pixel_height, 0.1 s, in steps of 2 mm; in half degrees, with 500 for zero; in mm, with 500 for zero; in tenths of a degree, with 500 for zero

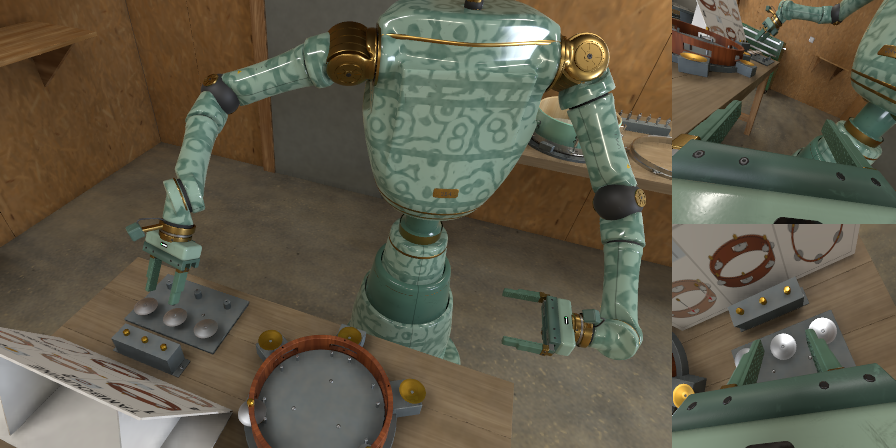R -333 666 578, -25 86 -45, -86 2 51, 58. L 398 705 568, -96 7 28, 27 -15 95, 110. Base. Camera 1590, 2 63 77, 100 -4 0

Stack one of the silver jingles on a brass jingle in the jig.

R146292452500507501500 L508315443 B500500500
